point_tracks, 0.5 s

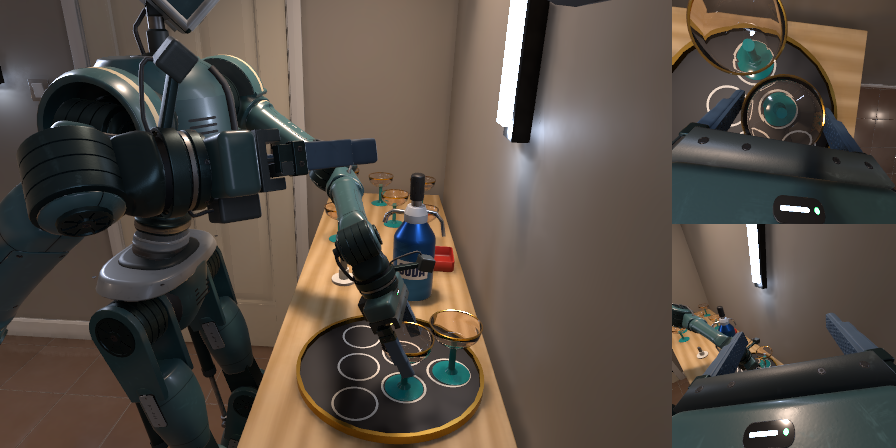R -12 -62 445, 81 -16 56, 57 2 -82, 110. L 126 212 803, 43 87 23, -26 36 -90, 103. Base. Camera 588, -1 -93 -37
0: (197.8, 168.8, 0.377)
1: (288.4, 162.6, 0.498)
2: (365.1, 149.9, 0.391)
10: (380.2, 288.2, 0.775)
11: (404.6, 370.8, 0.748)
12: (413.0, 327.2, 0.858)
base: (0.000, 0.000, 0.000)

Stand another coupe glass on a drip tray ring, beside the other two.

0: (197.9, 168.9, 0.377)
1: (288.4, 162.6, 0.498)
2: (365.1, 150.0, 0.391)
10: (370.3, 261.4, 0.768)
11: (394.7, 343.8, 0.740)
12: (404.1, 303.3, 0.851)
